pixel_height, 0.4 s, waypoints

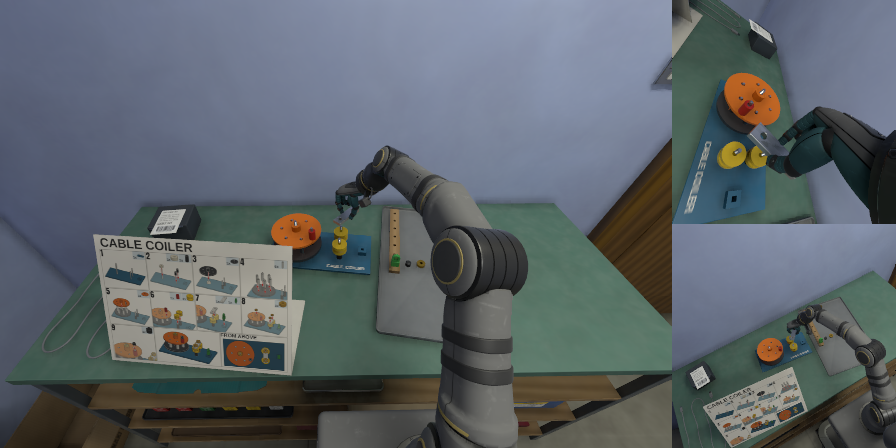R 30 499 589, 0 100 0, -76 0 64, 10, tips 14 24 104, 13 56 106, 5 38 52. Base. Camera 675, 0 68 74, 100 0 0

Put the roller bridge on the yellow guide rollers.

R340221135500451501490t501511497i501489497m500500500 B500500500
